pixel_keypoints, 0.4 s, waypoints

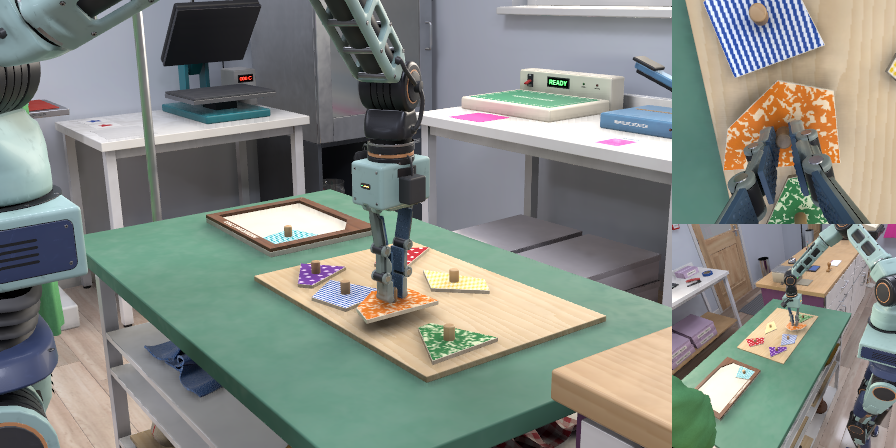R 79 86 1200, 3 96 28, 75 -20 63, 13. Base. Camera 477, -4 -96 -28

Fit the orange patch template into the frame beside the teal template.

R554438493549565497560560490 B500500500
